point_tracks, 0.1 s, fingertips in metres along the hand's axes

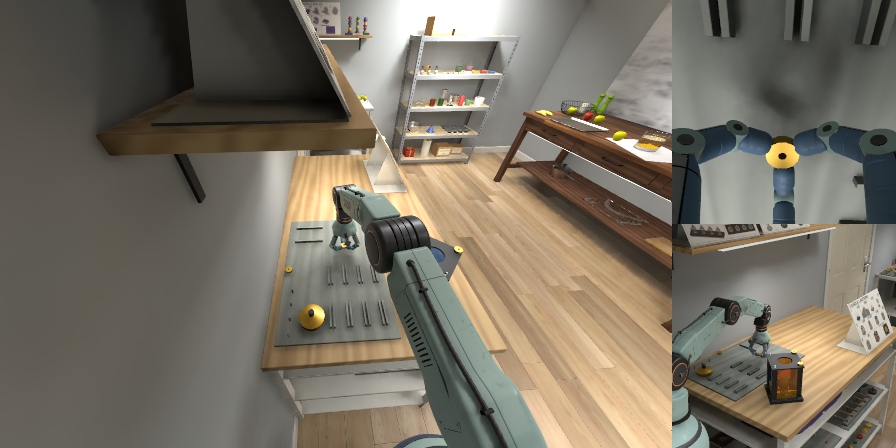R 31 94 917, 0 75 66, -91 -27 30, 21, tips 0 -19 131, 15 9 132, -16 9 131. Base. Head -5 41. Camera 712, 0 -75 -66
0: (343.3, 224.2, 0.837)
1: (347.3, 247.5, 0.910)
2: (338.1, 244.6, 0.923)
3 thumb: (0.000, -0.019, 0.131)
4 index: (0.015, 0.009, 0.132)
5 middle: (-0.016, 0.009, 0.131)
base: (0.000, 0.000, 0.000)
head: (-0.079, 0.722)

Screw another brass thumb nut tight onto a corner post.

0: (351.3, 220.4, 0.794)
1: (353.1, 244.1, 0.872)
2: (346.5, 243.2, 0.875)
3 thumb: (0.000, -0.015, 0.129)
4 index: (0.008, 0.005, 0.128)
5 middle: (-0.010, 0.005, 0.128)
